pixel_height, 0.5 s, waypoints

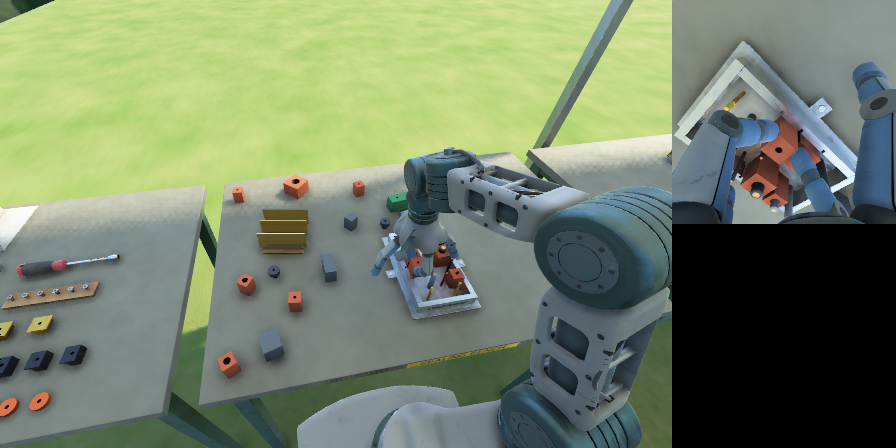R 189 578 438, 10 100 1, -19 0 98, 24, tips 0 -21 156, 98 0 155, 0 22 156, -98 0 156. Base. Camera 653, 0 71 70, 100 0 0

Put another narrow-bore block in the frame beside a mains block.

R414262070500500500486t500508496i500500500m500486494r500500500 B500500500
